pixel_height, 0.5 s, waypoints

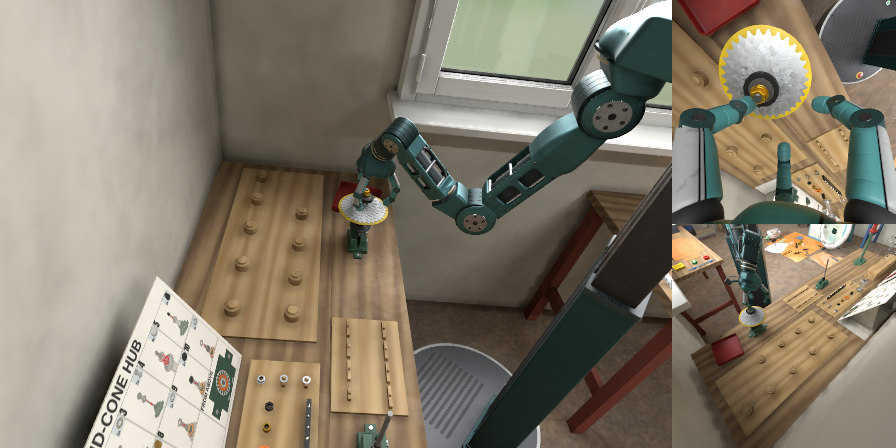R 166 702 914, 0 100 0, 39 0 -92, 74, tips 0 -46 153, 39 23 152, -40 23 152. Base. Camera 914, 7 66 75, 99 -11 0

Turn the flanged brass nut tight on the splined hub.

R375197211500501500501t500499499i500500500m501500500 B500500499
